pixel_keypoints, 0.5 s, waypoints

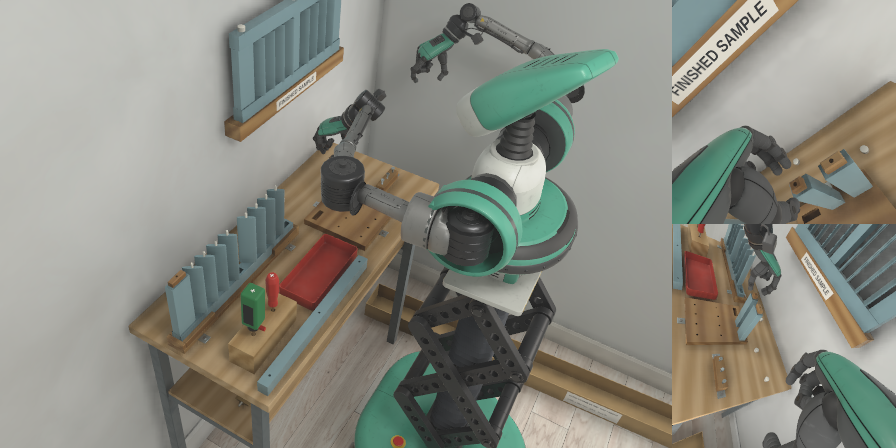R 275 -432 1936, -6 73 68, -96 14 -23, 41, tips 16 9 116, 15 85 118, 6 43 74, -9 40 66, -21 39 59. L -8 -206 1815, -6 73 68, 86 38 -34, 34, tips 12 -22 124, 21 -71 125, 4 -71 126, -10 -40 67, -22 -39 60. Base. Camera 1291, 6 -73 -68

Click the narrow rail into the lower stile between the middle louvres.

R596229500598282499582285500t500500500m500500500r500500500l500500500 L496355519501412519488404516t500500500i500500500m500500500r500500500l500500500 B500500500
